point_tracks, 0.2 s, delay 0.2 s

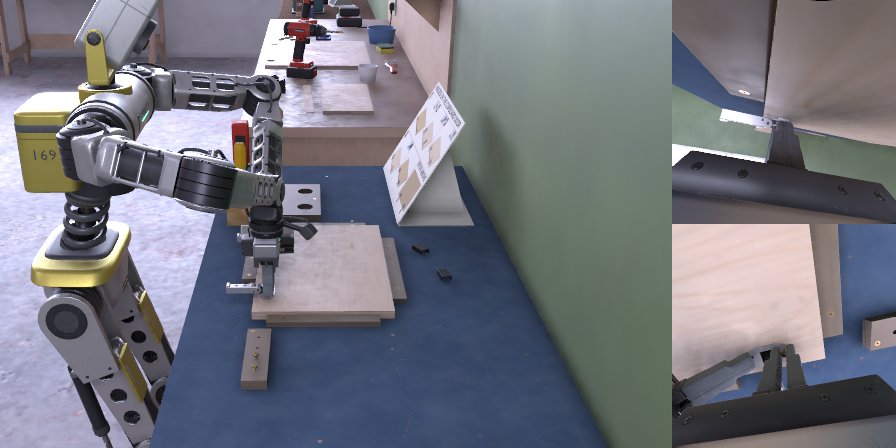R -135 129 1610, -1 92 39, 2 39 -92, 8. L -138 111 1662, 9 81 -58, 99 -3 10, 0. Base. Camera 1647, 1 -92 -40
0: (266.0, 232.4, 1.563)
1: (267.7, 284.0, 1.623)
2: (267.0, 290.6, 1.598)
10: (266.2, 229.4, 1.732)
11: (273.1, 276.5, 1.663)
12: (263.4, 276.9, 1.661)
base: (0.000, 0.000, 0.000)

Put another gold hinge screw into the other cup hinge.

0: (266.1, 232.9, 1.564)
1: (267.9, 283.3, 1.628)
2: (266.9, 292.3, 1.593)
10: (266.3, 229.7, 1.732)
11: (273.3, 277.0, 1.664)
12: (263.6, 277.4, 1.662)
